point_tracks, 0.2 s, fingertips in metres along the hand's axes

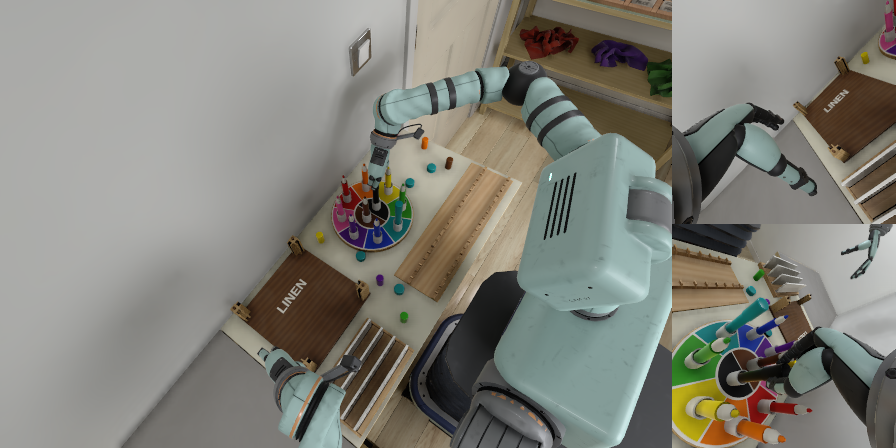R 104 -108 957, -2 41 91, -36 85 -39, 11, tips 12 21 104, 13 52 105, 5 39 52. L -77 260 646, 12 47 87, 80 48 -37, 81, tips 13 10 103, 18 -89 104, 3 -90 105. Base. Camera 1684, -12 -47 -87
0: (380.5, 156.1, 0.848)
1: (376.2, 177.5, 0.963)
2: (372.5, 187.1, 0.951)
3 thumb: (0.012, 0.021, 0.104)
4 index: (0.013, 0.052, 0.105)
5 middle: (0.005, 0.039, 0.052)
10: (273.6, 358.9, 0.541)
11: (313.5, 386.9, 0.627)
12: (271.0, 351.4, 0.664)
13 thumb: (0.013, 0.010, 0.103)
14 index: (0.018, -0.089, 0.104)
15 middle: (0.003, -0.090, 0.105)
base: (0.000, 0.000, 0.000)

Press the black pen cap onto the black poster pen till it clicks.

0: (381.3, 142.2, 0.822)
1: (377.7, 164.3, 0.940)
2: (372.2, 176.9, 0.924)
3 thumb: (0.012, 0.014, 0.104)
4 index: (0.013, 0.062, 0.105)
5 middle: (0.005, 0.038, 0.055)
10: (273.5, 359.3, 0.541)
11: (313.5, 387.2, 0.627)
12: (271.1, 351.8, 0.665)
